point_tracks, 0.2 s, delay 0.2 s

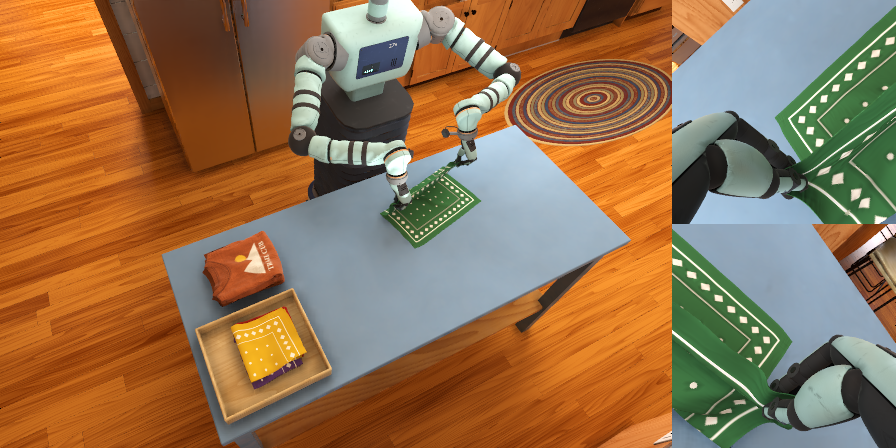R 199 -69 1457, -19 32 93, 50 85 -18, 0, tips 13 35 105, 20 41 105, 5 41 106. L 429 -214 1565, -25 35 90, -66 -74 10, 0, tips 16 -36 105, 18 -44 106, 4 -36 104. Base. Camera 2098, 3 -57 -82
0: (408.8, 187.6, 1.346)
1: (394.4, 199.4, 1.459)
2: (397.6, 204.5, 1.455)
3: (0.013, 0.035, 0.105)
4: (0.020, 0.041, 0.105)
5: (0.005, 0.041, 0.106)
10: (475.8, 144.6, 1.457)
11: (455.4, 159.9, 1.566)
12: (459.4, 164.1, 1.564)
13: (0.016, -0.036, 0.105)
14: (0.018, -0.044, 0.106)
15: (0.004, -0.036, 0.104)
base: (0.000, 0.000, 0.000)

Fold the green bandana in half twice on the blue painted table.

0: (412.3, 195.3, 1.351)
1: (397.5, 205.4, 1.464)
2: (400.5, 210.6, 1.461)
3: (0.014, 0.053, 0.097)
4: (0.016, 0.030, 0.100)
5: (0.004, 0.032, 0.102)
10: (479.2, 151.3, 1.462)
11: (457.9, 165.6, 1.571)
12: (461.9, 169.8, 1.569)
13: (0.015, -0.056, 0.097)
14: (0.016, -0.029, 0.100)
15: (0.004, -0.033, 0.102)
